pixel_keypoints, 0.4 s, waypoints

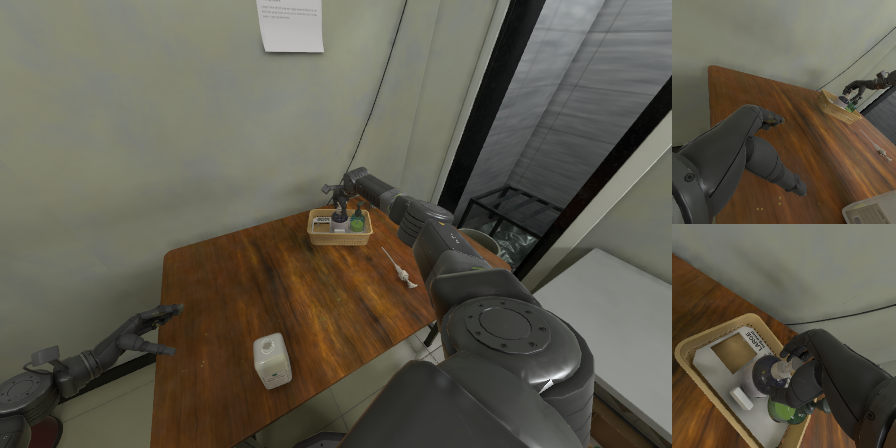R 18 -57 928, 0 76 65, -34 -61 72, 48, tips 15 15 124, 21 79 125, 4 78 125, -13 79 122, -28 81 109. L -403 259 559, 84 14 52, 34 60 -73, 96, tips 15 12 123, 21 -103 125, 4 -106 126, -12 -107 122, -27 -103 103. Base. Head -42 38. Camera 674, 1 -78 -63

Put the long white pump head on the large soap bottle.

R504438496t500500500i500500500m500499500r500500500l500500500 L273661500334688500342623500t500500500i500497499r500501500l500498499 B500500500
